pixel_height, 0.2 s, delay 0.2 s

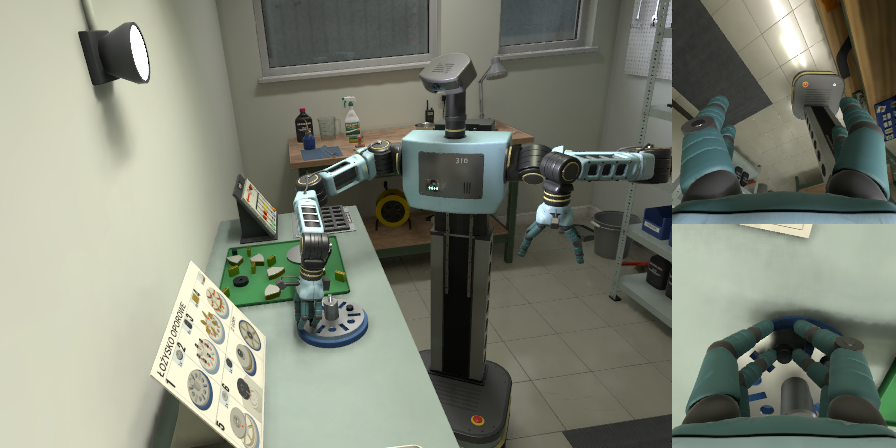R -140 734 1063, -19 98 -5, -29 -1 96, 20, tips 19 -18 131, 19 18 131, -19 16 131, -19 -16 131. L 498 575 1058, 0 100 0, -91 0 42, 112, tips 19 66 131, 19 -66 131, -19 -66 131, -19 66 131. Base. Camera 783, -3 40 92, 100 8 0

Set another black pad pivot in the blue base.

R303309077500500500512t500494500i500506500m500508500r500491500 L550251207
